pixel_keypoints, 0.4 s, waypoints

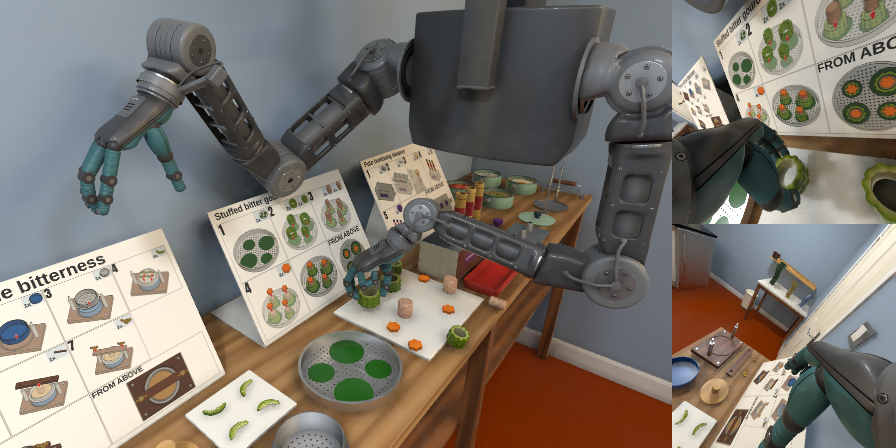R -279 -43 608, 0 92 40, -63 31 -71, 96, tips 15 -12 123, 21 106 124, 4 106 125, -13 107 122. L 76 155 968, 0 92 40, 100 -2 5, 47, tips 15 -15 124, 23 -77 125, 6 -77 125, -10 -41 57. Camera 1427, 0 -92 -40

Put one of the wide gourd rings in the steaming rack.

R291327499t500500500i500500500r500500500 L529555404540631408515632409t501487498i499507499m500507498r500498498
